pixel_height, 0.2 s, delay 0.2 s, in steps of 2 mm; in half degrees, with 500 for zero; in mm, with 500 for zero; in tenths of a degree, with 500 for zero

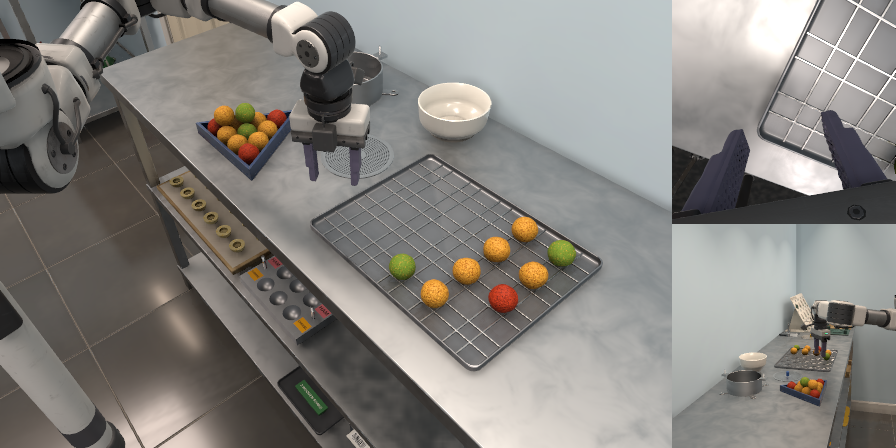R -35 560 699, 0 100 1, 97 0 -23, 57. Base. Camera 1495, -4 69 72, 100 6 0

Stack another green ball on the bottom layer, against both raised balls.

R372208465500476499500 B500500500
